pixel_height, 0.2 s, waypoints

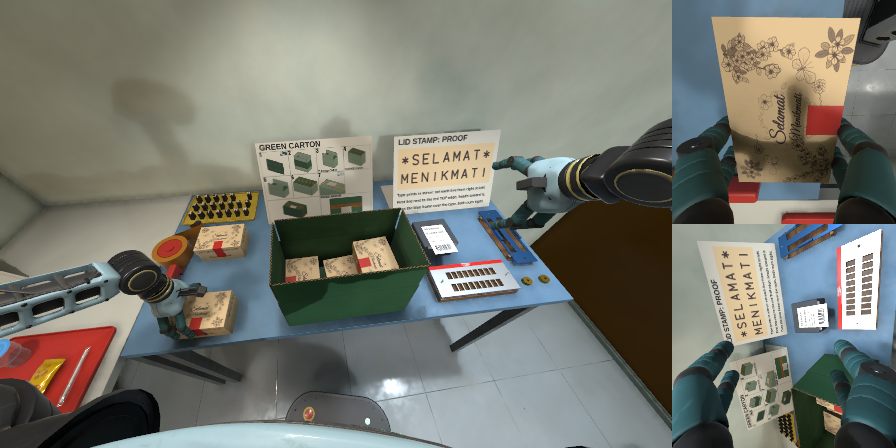R 341 297 335, 3 77 64, -4 64 -76, 104, tips 18 -60 131, 19 60 131, -19 60 131, -19 -60 131. L -392 609 217, 0 100 0, 10 0 -100, 97, tips 18 57 132, 19 -57 133, -19 -56 132, -19 56 133. Base. Head 6 49. Camera 670, 0 75 66, 100 0 0

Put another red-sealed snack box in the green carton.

R507194372500500500499i500500501m500500501r500500500 L189312059500500500483t500482502i500530502m500531502r500469501 B500500500 E501500
